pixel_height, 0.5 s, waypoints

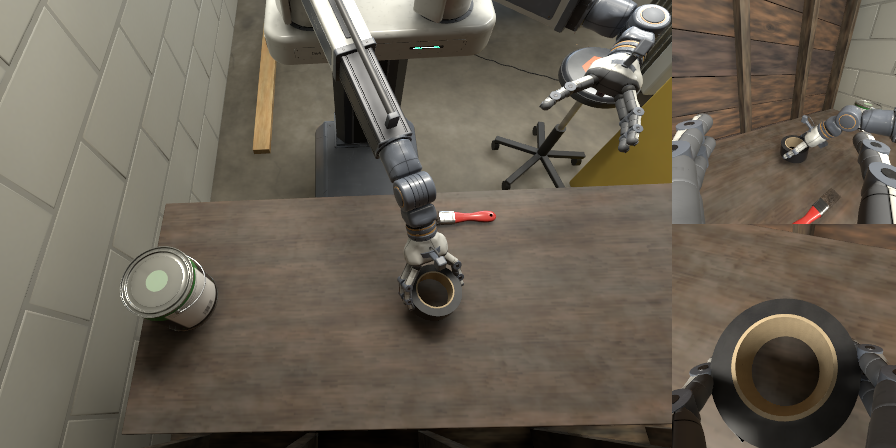R 177 830 220, 23 77 -60, -93 -1 -36, 106, tips 0 -63 147, 12 60 147, -12 62 147. L 424 558 452, -58 11 -81, -81 -3 58, 126, tips 0 75 145, 12 -74 147, -12 -74 147. Camera 885, -4 91 42, 100 5 0

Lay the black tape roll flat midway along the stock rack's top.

R429293030500500500485t500534500i500474501m500471501 L586121328500500500500
